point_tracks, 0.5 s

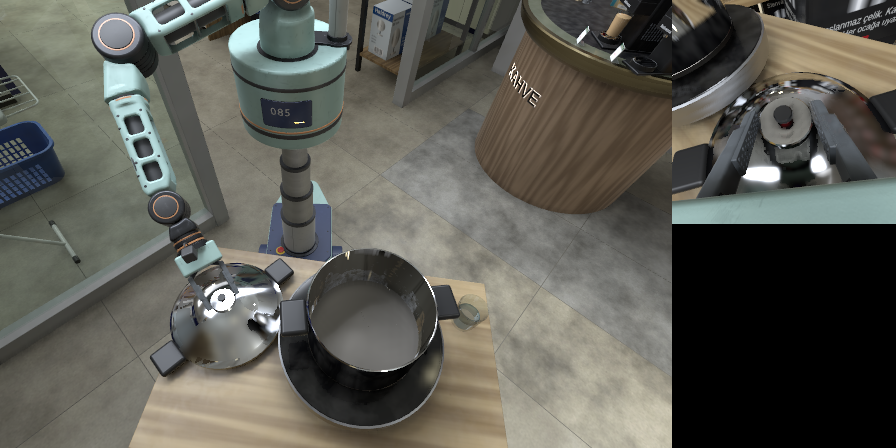R -248 169 769, 50 87 1, -79 46 -40, 53. Camera 815, 5 -60 -80
0: (194.8, 252.4, 0.767)
1: (237.3, 290.7, 0.783)
2: (206.7, 308.9, 0.754)

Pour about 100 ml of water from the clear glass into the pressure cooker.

0: (196.1, 254.5, 0.775)
1: (230.1, 297.2, 0.782)
2: (216.3, 305.4, 0.768)
